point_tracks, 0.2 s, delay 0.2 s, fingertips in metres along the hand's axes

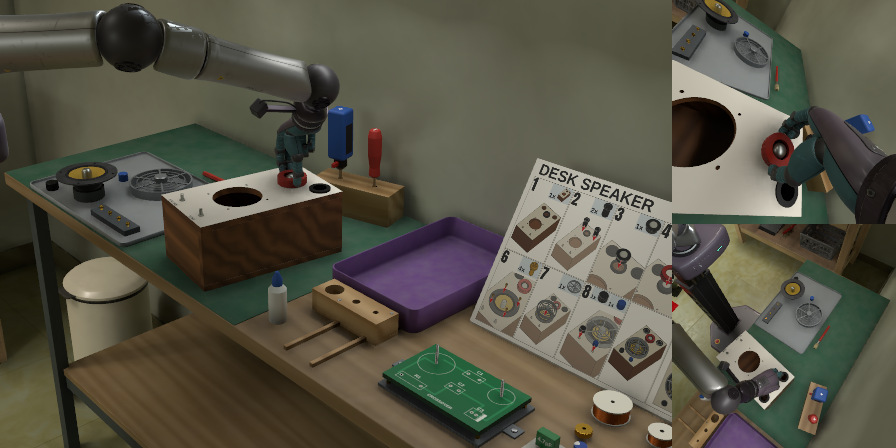R -86 -99 1769, -1 90 43, -34 -41 85, 51, tips 15 13 124, 24 79 125, 6 78 125, -10 40 63, -21 39 57. Base. Camera 821, 1 -90 -43
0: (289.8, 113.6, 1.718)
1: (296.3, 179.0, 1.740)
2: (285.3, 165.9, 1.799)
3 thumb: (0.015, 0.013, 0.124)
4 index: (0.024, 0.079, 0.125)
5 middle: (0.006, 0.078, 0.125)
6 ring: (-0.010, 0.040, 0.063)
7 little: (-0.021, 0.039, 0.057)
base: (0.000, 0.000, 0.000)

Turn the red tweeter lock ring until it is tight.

0: (289.9, 113.8, 1.719)
1: (283.7, 177.4, 1.748)
2: (297.4, 168.0, 1.792)
3 thumb: (0.016, 0.028, 0.122)
4 index: (0.023, 0.070, 0.124)
5 middle: (0.007, 0.070, 0.123)
6 ring: (-0.010, 0.040, 0.059)
7 little: (-0.020, 0.039, 0.054)
